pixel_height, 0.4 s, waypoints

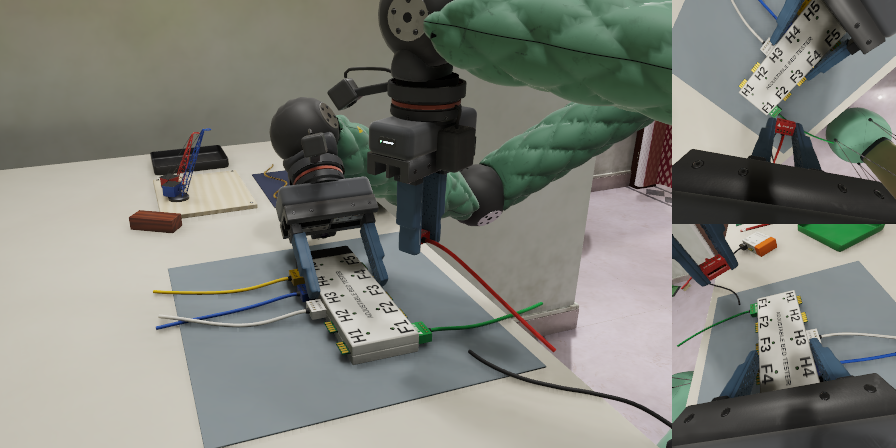R 6 334 626, 24 64 -73, -95 0 -31, 69. L 78 252 563, -1 100 0, 67 1 74, 23. Camera 362, -1 39 92, 100 2 0

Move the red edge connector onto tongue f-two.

R346280027500500500490 L435241096501408500477
